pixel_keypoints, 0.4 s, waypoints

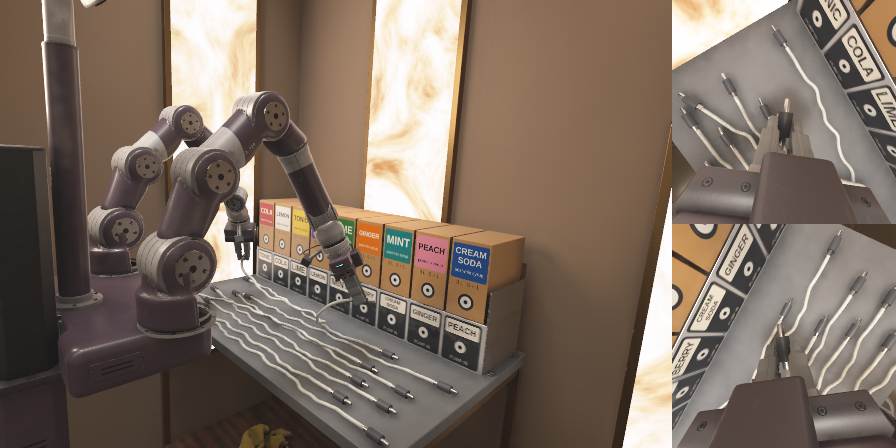R 57 180 965, 40 89 19, -9 25 -96, 16. L -313 106 1330, -3 82 57, 100 2 2, 16. Base. Camera 488, 5 -99 -16

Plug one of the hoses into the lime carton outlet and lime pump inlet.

R481512537497570539500575557 L405485481415531477409530482 B499501500
